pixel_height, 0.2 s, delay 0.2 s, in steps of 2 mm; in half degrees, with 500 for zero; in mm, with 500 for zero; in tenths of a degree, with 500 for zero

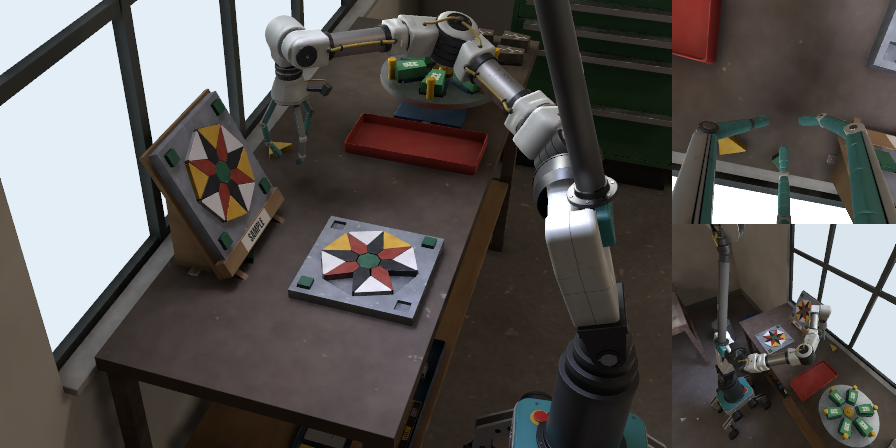R -108 1097 1688, 1 100 -1, -58 0 -81, 51, tips 0 -32 199, 27 16 200, -28 16 200. Base. Camera 1974, -1 61 79, 100 1 0

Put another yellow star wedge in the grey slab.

R277131434501473501499t500500500i499499499m500500500 B500500500
